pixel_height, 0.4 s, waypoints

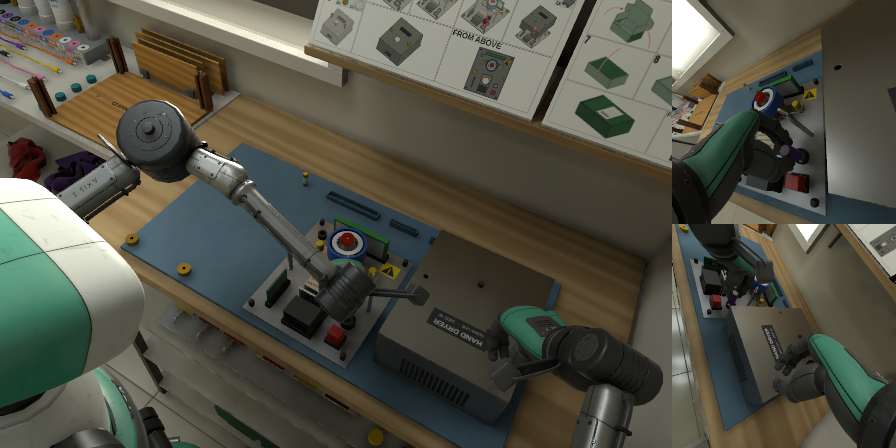R 259 642 320, 0 100 0, -17 0 99, 11, tips 15 34 125, 24 60 126, 6 60 125, -10 40 66, -21 39 59. L 49 741 470, -1 100 0, -2 0 -100, 14, tips 15 -31 124, 24 -61 125, 7 -61 125, -10 -42 56, -22 -42 51. Base. Camera 811, 3 75 66, 100 -4 0

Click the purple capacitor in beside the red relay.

R502361169500500500501t500499499i500501500m500500500r500500499l500500500 L348306068501500499486t501487496i499507498m500507497r499500501l501500500 B500500500
